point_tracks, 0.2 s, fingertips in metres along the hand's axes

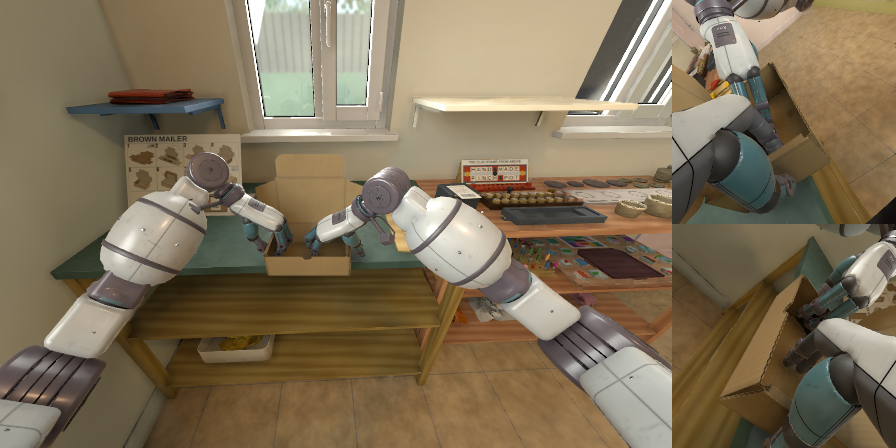R 3 78 658, 6 60 80, -100 -1 9, 115, tips 22 -10 153, 30 124 155, 6 126 154. L -179 76 645, 1 81 58, -100 1 1, 3, tips 22 -49 151, 29 -72 153, 6 -73 153. Base. Head -3 33. Camera 444, 0 -85 -53
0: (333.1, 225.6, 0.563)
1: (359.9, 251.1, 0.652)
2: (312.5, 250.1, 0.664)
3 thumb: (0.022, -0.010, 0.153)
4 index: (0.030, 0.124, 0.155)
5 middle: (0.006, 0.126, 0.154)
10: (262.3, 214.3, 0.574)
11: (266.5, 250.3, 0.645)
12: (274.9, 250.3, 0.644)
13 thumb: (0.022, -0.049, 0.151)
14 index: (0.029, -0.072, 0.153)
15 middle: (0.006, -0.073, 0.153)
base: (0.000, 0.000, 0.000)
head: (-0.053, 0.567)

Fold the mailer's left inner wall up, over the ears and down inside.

0: (331.2, 225.4, 0.566)
1: (358.5, 250.2, 0.655)
2: (313.7, 251.3, 0.667)
3 thumb: (0.021, -0.010, 0.152)
4 index: (0.038, 0.110, 0.158)
10: (262.2, 215.6, 0.581)
11: (266.7, 251.3, 0.651)
12: (273.8, 251.2, 0.651)
13 thumb: (0.022, -0.064, 0.146)
14 index: (0.029, -0.060, 0.149)
15 middle: (0.006, -0.063, 0.149)
head: (-0.052, 0.570)
